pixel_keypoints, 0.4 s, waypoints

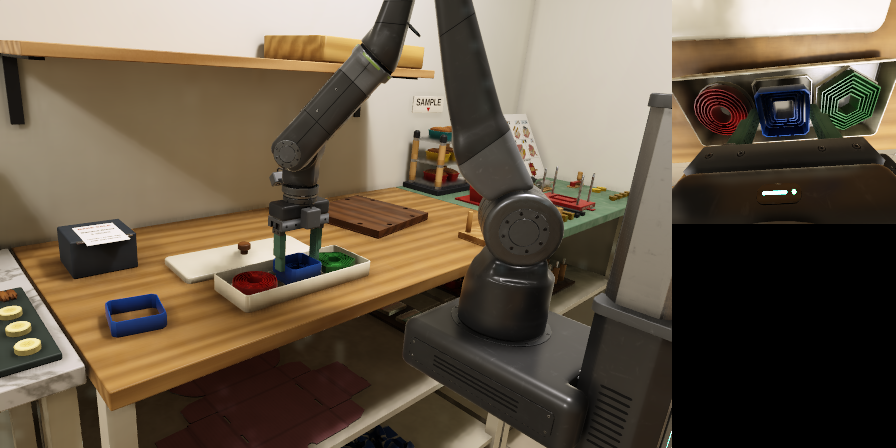R -75 70 969, -6 95 30, 75 -16 64, 72. Base. Camera 1270, 6 -95 -30

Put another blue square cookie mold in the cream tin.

R462477506442572508477557503 B500500500
